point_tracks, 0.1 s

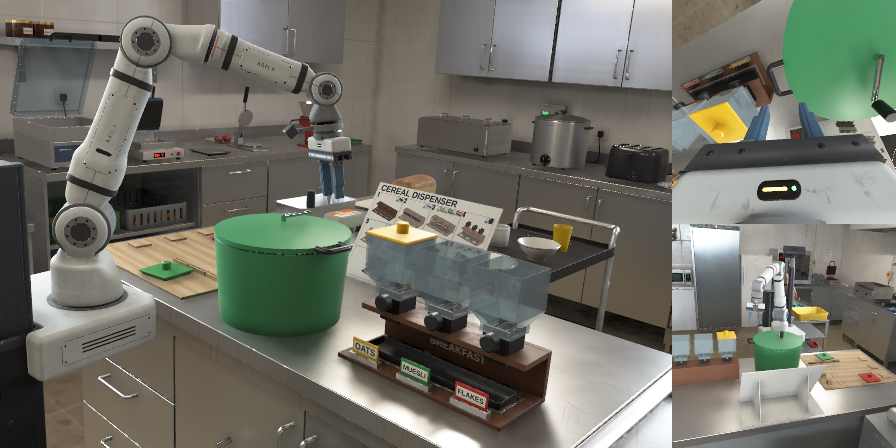R -6 -72 1512, 9 97 24, -51 -16 85, 42. Base. Camera 641, 5 -97 -25
0: (327.3, 136.5, 1.484)
1: (339.3, 192.3, 1.486)
2: (325.4, 188.9, 1.538)
base: (0.000, 0.000, 0.000)

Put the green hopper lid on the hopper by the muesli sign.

0: (303.9, 134.4, 1.513)
1: (316.2, 188.9, 1.514)
2: (305.2, 185.6, 1.569)
